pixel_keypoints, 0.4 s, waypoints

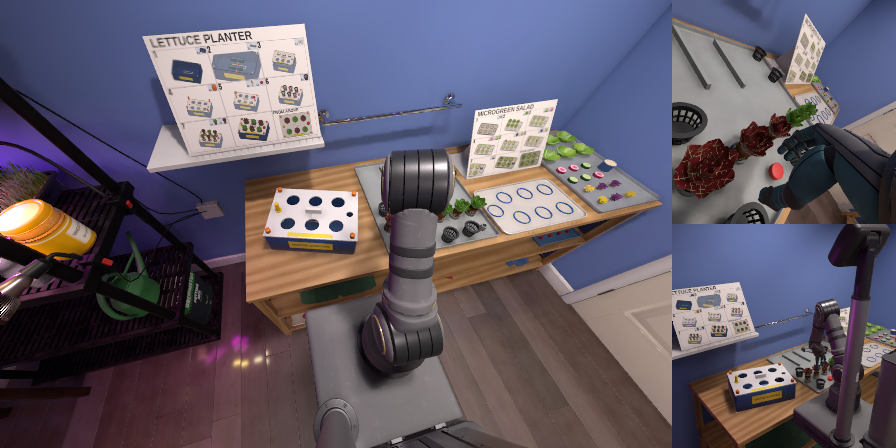R 273 -16 805, -1 57 82, 88 -38 28, 46, tips 12 10 104, 20 68 105, 6 69 105. Base. Head -13 55. Camera 1516, 0 -58 -82

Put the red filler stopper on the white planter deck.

R603477552584509552597505539t500500500i500500500m500500500 B500500500
